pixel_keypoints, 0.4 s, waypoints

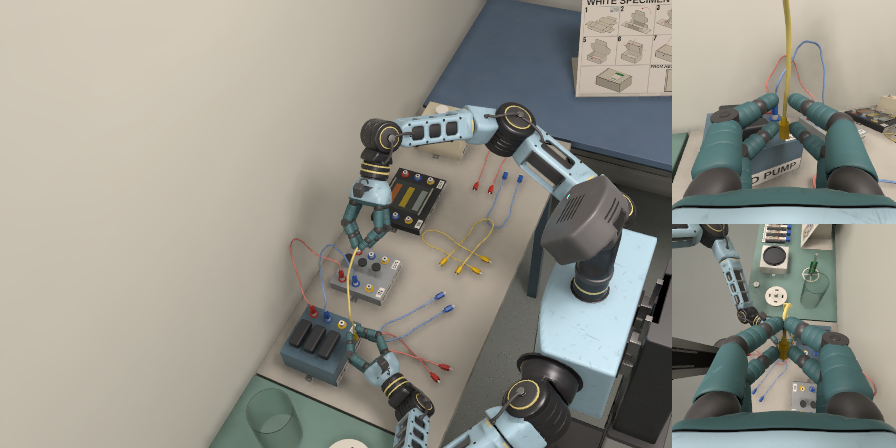R 54 36 1508, -17 97 17, -92 -22 34, 0, tips 19 -7 132, 19 8 132, -19 11 131, -19 -12 130. L 47 263 1711, -58 -69 44, 81 -56 19, 9, tips 18 12 131, 19 -13 131, -19 -13 132, -19 13 131. Base. Camera 1615, -13 -62 -77

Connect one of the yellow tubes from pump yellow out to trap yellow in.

R535440500t500516492i500478488m500480491r500519491 L550725500523662499516669500t500492500i500508500m500501500r500500500 B500500500
